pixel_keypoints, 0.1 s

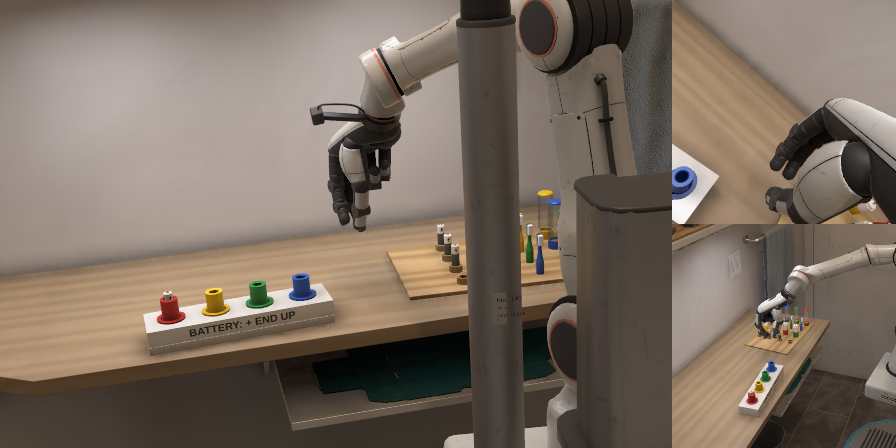R 32 -13 1594, 6 95 31, -32 -28 91, 20, tips 21 46 177, 33 87 178, 9 87 178, -14 57 94, -30 55 85. Camera 639, -8 -95 -31

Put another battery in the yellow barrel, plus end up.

R542379512550485513543477511t500500500i500501500m500500500r500500500l500500499
